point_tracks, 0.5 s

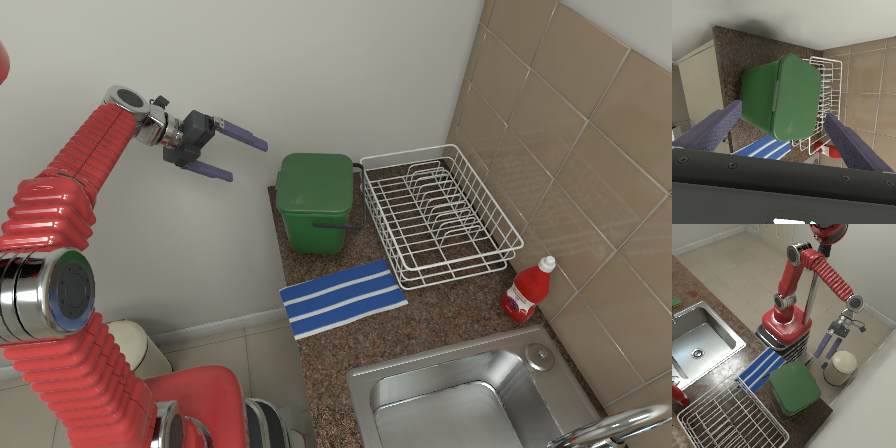R -216 -148 930, 67 21 71, 72 -44 -54, 127. Camera 907, 1 -65 -76
0: (196.4, 142.2, 0.845)
1: (225.6, 176.2, 0.970)
2: (262.5, 143.2, 0.890)

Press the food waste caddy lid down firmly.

0: (196.6, 142.2, 0.846)
1: (225.8, 176.2, 0.971)
2: (262.6, 143.1, 0.891)
